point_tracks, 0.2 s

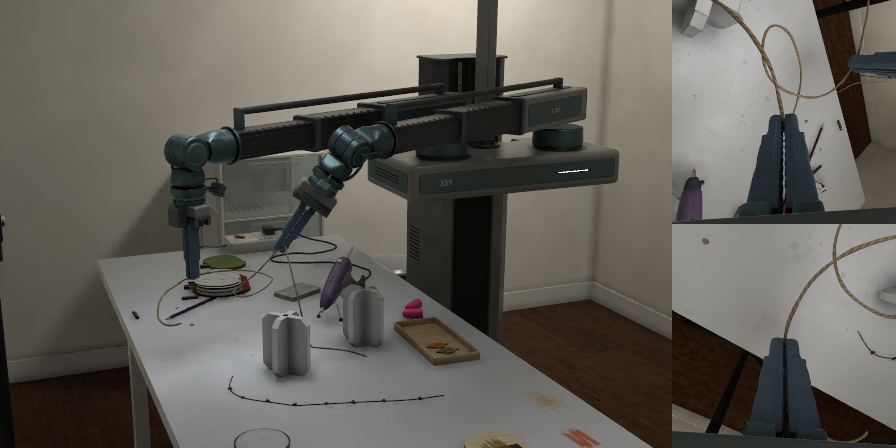R -282 94 1799, 1 97 25, 74 16 -65, 1. L -108 42 1821, -57 81 17, -82 -55 -15, 2. Camera 1446, -1 -97 -25
0: (188.6, 211.3, 1.769)
1: (188.3, 269.6, 1.806)
2: (195.2, 271.6, 1.792)
10: (314.6, 195.2, 1.800)
11: (276.2, 241.2, 1.819)
12: (285.3, 247.1, 1.822)

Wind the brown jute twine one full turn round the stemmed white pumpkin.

0: (187.8, 197.1, 1.763)
1: (187.7, 255.9, 1.799)
2: (194.2, 257.7, 1.786)
10: (313.9, 181.5, 1.793)
11: (276.0, 228.4, 1.812)
12: (284.6, 233.9, 1.815)
